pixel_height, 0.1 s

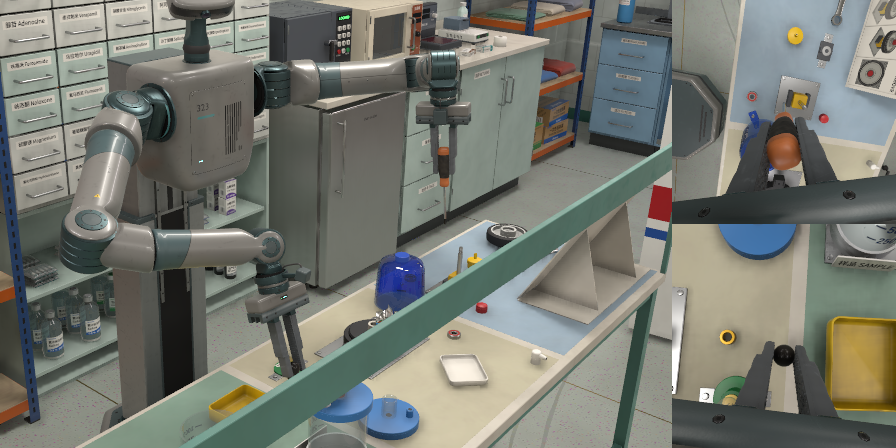R -58 957 1544, 25 94 -23, -68 0 -73, 24. L 292 702 2084, 9 100 -5, 95 -10 -31, 29. Base. Camera 1020, 1 38 92, 100 -3 0

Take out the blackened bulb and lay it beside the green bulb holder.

R293370056500500500492 L443167318500500500490 B500500500
